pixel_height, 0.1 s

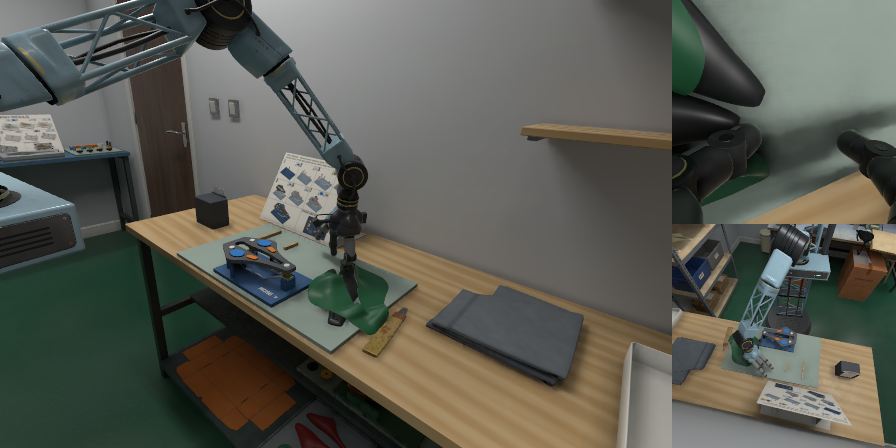R 33 472 938, -6 99 11, -36 -12 92, 62, tips 0 -31 178, 30 124 157, 0 55 178, -30 125 157. Base. Camera 514, 1 36 93, 100 -4 0

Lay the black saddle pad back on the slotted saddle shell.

R339255051501500500499t500501500i500500500m500500500r500499501 B500500500
